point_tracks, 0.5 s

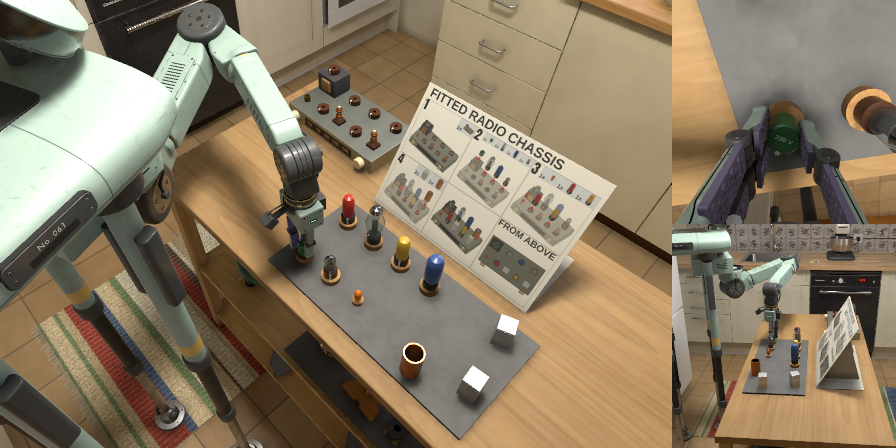R -67 43 1076, 0 63 77, 54 65 -53, 26. Base. Camera 908, 0 -63 -77
0: (300.7, 206.2, 0.983)
1: (298.2, 236.3, 1.089)
2: (309.1, 250.8, 1.064)
base: (0.000, 0.000, 0.000)

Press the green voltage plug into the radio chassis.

0: (300.5, 196.9, 0.971)
1: (299.1, 229.7, 1.073)
2: (307.9, 241.2, 1.054)
